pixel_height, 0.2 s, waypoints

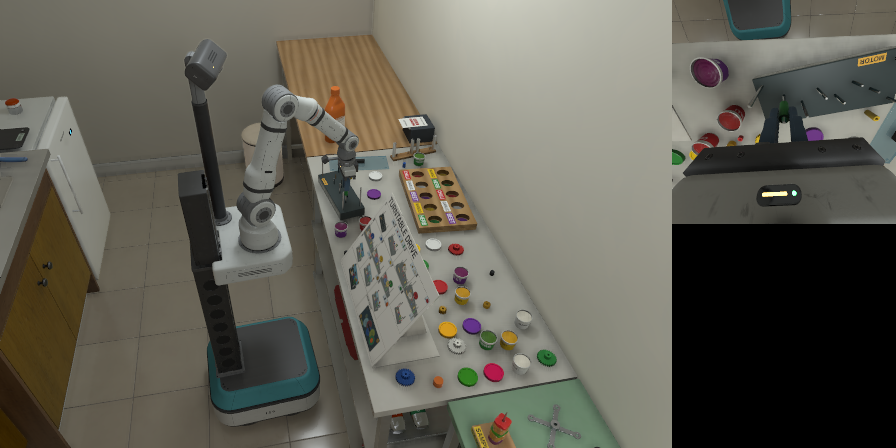R 58 1330 1693, 1 100 0, -24 0 97, 14. Base. Camera 1462, 1 67 74, 100 -1 0

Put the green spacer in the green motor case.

R345194087500500501496
